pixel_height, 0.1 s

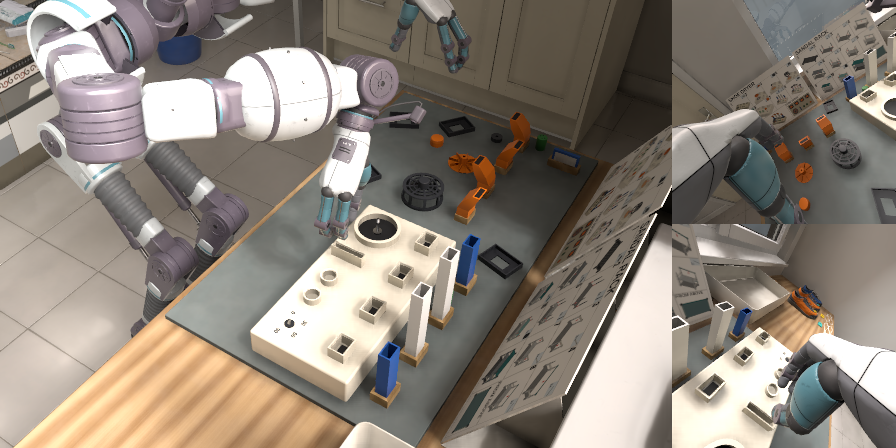R 26 901 983, -1 100 0, -44 -1 -90, 27, tips 22 35 153, 30 82 155, 6 82 154. L 197 801 1398, 0 100 0, -83 0 55, 119, tips 22 14 152, 30 -130 154, 6 -130 154. Base. Camera 1077, 1 68 73, 100 -1 0

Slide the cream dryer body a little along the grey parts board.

R348231143500511500501t500500500i500500500m500500500 L424053276500500500500 B500500500
